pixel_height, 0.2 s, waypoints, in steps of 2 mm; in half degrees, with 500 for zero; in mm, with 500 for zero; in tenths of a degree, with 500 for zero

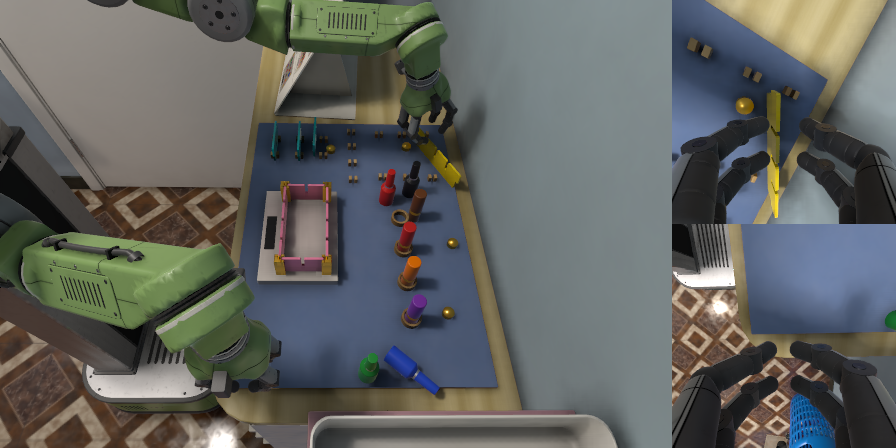R -110 572 139, 0 100 0, 100 0 1, 11, tips 18 -14 147, 18 13 146, -18 14 146, -18 -14 146. L 215 611 658, 29 94 15, 84 -33 43, 26, tips 19 21 146, 18 -21 147, -18 -21 146, -18 21 147. Base. Camera 1570, 2 83 55, 100 -2 0

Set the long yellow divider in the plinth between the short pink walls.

R244370499500500499501t500500500i500499500m500500500r500501500 L427132473500500500490t500495501i500505500m500504501r500494500
